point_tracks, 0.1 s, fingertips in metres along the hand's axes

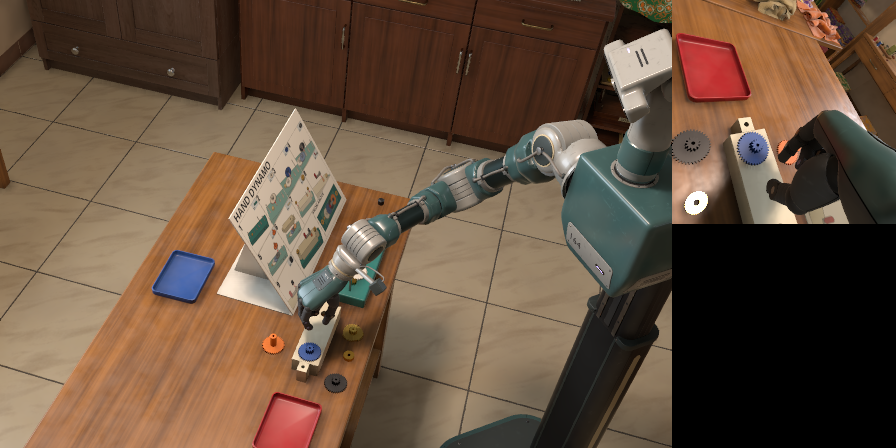R -40 213 1755, -5 71 71, -89 28 -35, 11, tips 15 28 124, 15 65 125, 6 43 74, -10 40 66, -22 39 60. Base. Camera 1481, 6 -71 -70
0: (318.8, 285.5, 1.670)
1: (323.2, 319.3, 1.761)
2: (310.2, 323.9, 1.750)
3 thumb: (0.015, 0.028, 0.124)
4 index: (0.015, 0.065, 0.125)
5 middle: (0.006, 0.043, 0.074)
6 ring: (-0.010, 0.040, 0.066)
7 little: (-0.022, 0.039, 0.060)
base: (0.000, 0.000, 0.000)

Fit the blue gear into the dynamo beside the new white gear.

0: (311.6, 297.9, 1.649)
1: (316.0, 331.5, 1.739)
2: (302.7, 336.3, 1.728)
3 thumb: (0.015, 0.028, 0.125)
4 index: (0.016, 0.065, 0.125)
7 little: (-0.021, 0.039, 0.059)
